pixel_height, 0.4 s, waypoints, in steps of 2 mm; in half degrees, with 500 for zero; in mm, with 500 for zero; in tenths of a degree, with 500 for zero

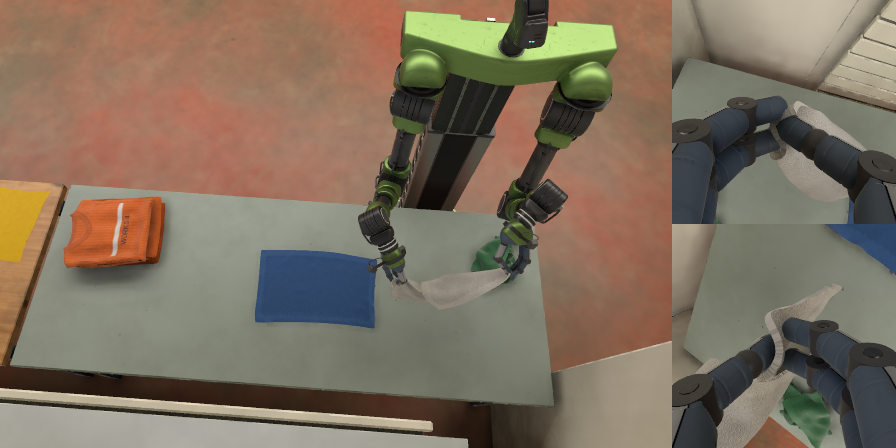R 218 1442 445, 22 92 -31, -51 38 77, 0, tips 0 -10 146, 12 7 148, -12 5 148. L 516 1272 419, -4 70 -72, -99 -12 -6, 0, tips 0 4 140, 12 -6 144, -12 -6 144. Base. Camera 2599, 1 91 40, 100 -2 0

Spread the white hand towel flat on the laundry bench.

R399278580500500501500t500530483i500477487m500478488 L513270663500500501500t500486492i500514493m500513494 B500502501
